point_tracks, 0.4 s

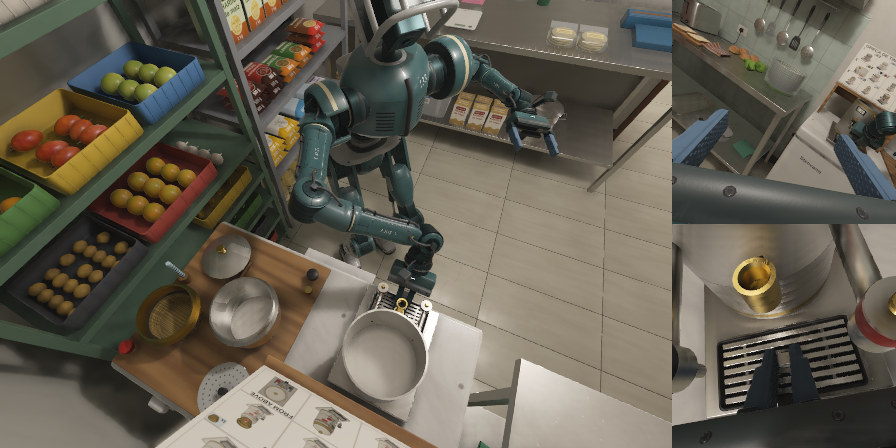R 172 224 802, -24 90 36, -90 -35 27, 13. L 586 -220 875, -3 88 -47, -98 -12 -16, 110. Base. Camera 863, -6 -53 -84
0: (414.1, 268.6, 0.759)
1: (405.0, 309.1, 0.797)
2: (393.2, 303.9, 0.806)
10: (524.3, 118.6, 0.932)
11: (515.5, 144.4, 0.865)
12: (554.4, 151.5, 0.885)
base: (0.000, 0.000, 0.000)

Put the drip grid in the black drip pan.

0: (413.9, 269.1, 0.760)
1: (409.1, 311.2, 0.796)
2: (389.1, 302.4, 0.811)
10: (524.3, 118.6, 0.932)
11: (515.5, 144.4, 0.865)
12: (554.4, 151.4, 0.885)
